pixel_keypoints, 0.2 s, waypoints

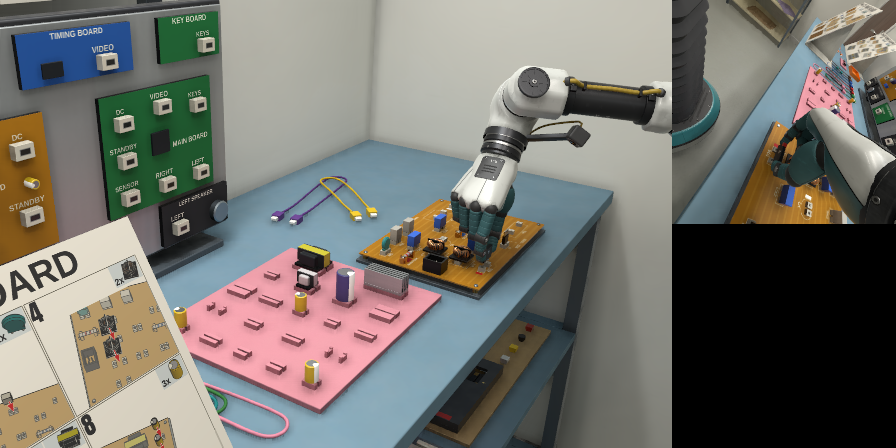R 224 38 1043, -1 92 39, -55 32 -77, 14, tips 14 26 124, 15 66 125, 7 45 63, -10 43 56, -22 42 51. Base. Camera 489, 3 -92 -40

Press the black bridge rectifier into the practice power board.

R657424501651535496646542507t501513497i502489497m500500500r500500500l500500500 B500500500
